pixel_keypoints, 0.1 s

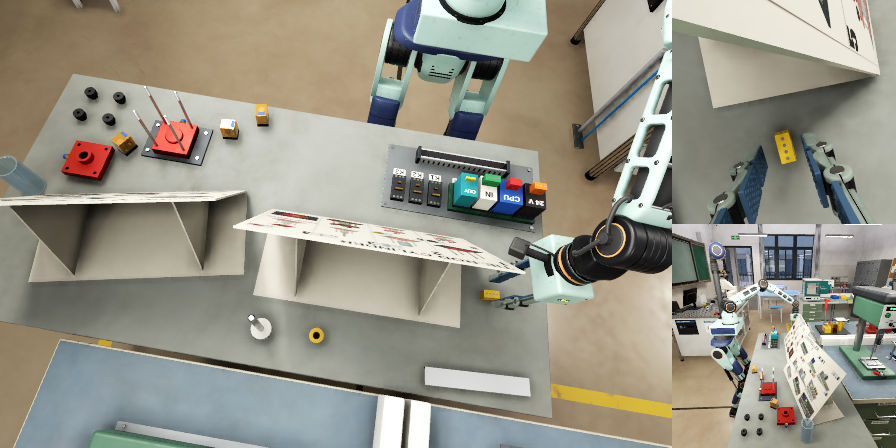R 321 128 744, -20 36 91, 8 -92 38, 38. Base. Camera 778, 5 -39 -92

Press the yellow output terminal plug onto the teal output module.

R705576506663620505661576505 B500500500
